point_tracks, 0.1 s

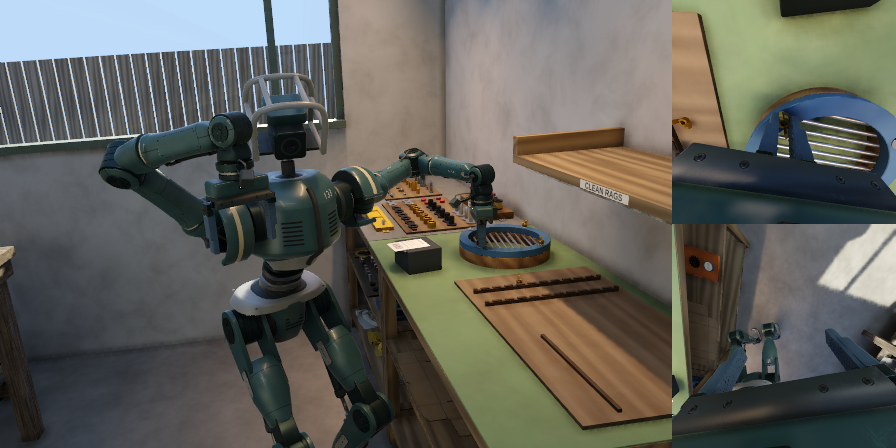R -176 30 1031, 7 96 28, -80 22 -56, 110. L 444 55 1652, 7 96 28, 7 -28 96, 14. Base. Camera 623, -7 -96 -28
0: (235.6, 176.9, 0.997)
1: (272.5, 230.8, 1.067)
2: (211.4, 246.8, 0.995)
10: (480.4, 203.1, 1.619)
11: (479.2, 239.4, 1.668)
12: (481.3, 242.9, 1.636)
base: (0.000, 0.000, 0.000)

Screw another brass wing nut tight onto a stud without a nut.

10: (480.5, 203.1, 1.619)
11: (479.8, 240.0, 1.662)
12: (480.6, 242.1, 1.642)
